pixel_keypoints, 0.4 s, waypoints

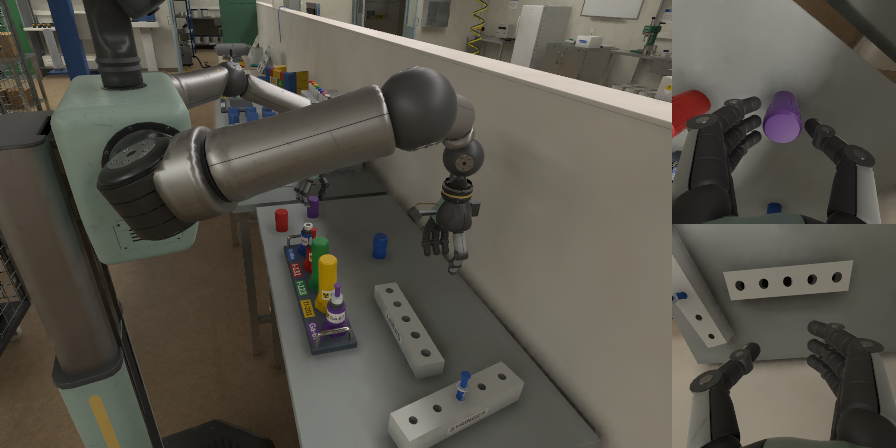R 239 74 896, -2 87 50, -25 -48 84, 55, tips 0 -37 145, 23 35 146, 0 35 147, -23 35 147. L -83 -91 1480, -4 88 48, 75 -29 59, 51, tips 0 34 145, 23 -34 147, 0 -35 147, -23 -34 146. Base. Camera 721, 2 -87 -49

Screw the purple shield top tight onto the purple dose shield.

R616476499614562503600536496t500500500i500501500m500500500r500500500 L477416500483459498470465502t500501500i500501500m500502500r500501500 B500500500
